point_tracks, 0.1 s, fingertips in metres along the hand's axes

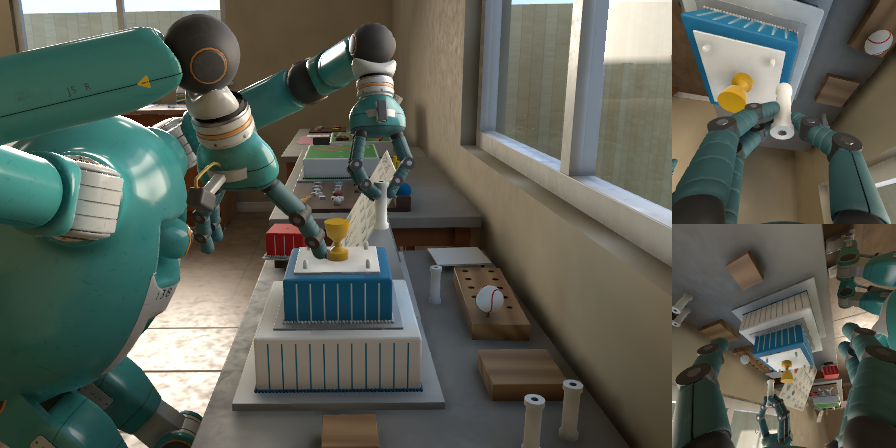R -87 21 712, 17 77 62, -93 -7 35, 126, tips 0 -72 146, 12 71 147, -12 71 147. L 72 -54 955, 6 99 -8, 99 -5 14, 9, tips 0 14 145, 12 -13 146, -12 -11 147. Base. Camera 474, -2 -97 -26
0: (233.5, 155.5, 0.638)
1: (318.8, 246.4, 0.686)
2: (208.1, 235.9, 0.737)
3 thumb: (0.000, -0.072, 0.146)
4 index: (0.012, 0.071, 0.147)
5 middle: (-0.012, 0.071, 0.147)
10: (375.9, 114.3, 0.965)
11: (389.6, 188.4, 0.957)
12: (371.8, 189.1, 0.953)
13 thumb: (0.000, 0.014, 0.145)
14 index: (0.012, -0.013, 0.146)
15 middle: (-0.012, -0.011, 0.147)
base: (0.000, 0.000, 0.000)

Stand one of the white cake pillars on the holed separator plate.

0: (233.3, 155.5, 0.638)
1: (318.6, 246.3, 0.686)
2: (207.9, 235.8, 0.737)
3 thumb: (0.000, -0.073, 0.145)
10: (366.3, 122.2, 0.922)
11: (380.6, 199.7, 0.916)
12: (368.1, 200.6, 0.911)
13 thumb: (0.000, 0.007, 0.142)
14 index: (0.012, -0.008, 0.144)
15 middle: (-0.012, -0.005, 0.144)
